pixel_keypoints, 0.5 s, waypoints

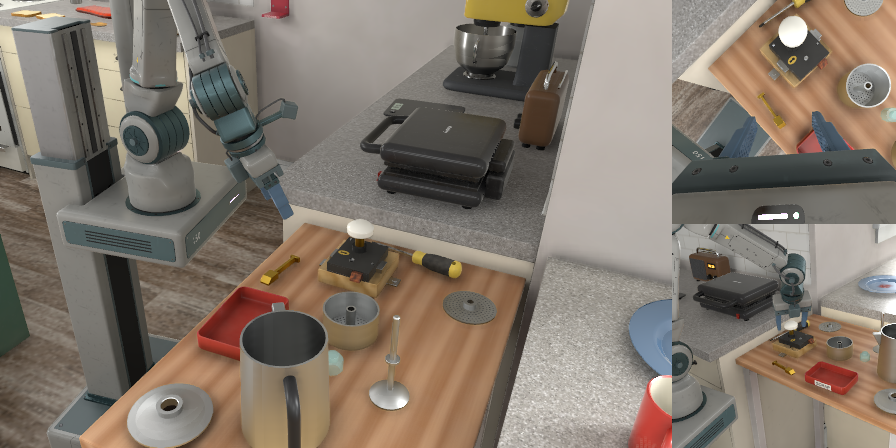R -104 -40 1036, 33 72 61, 46 45 -77, 70. Base. Camera 1493, 3 -87 -49

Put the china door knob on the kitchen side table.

R493438511495473523536494550 B500500500
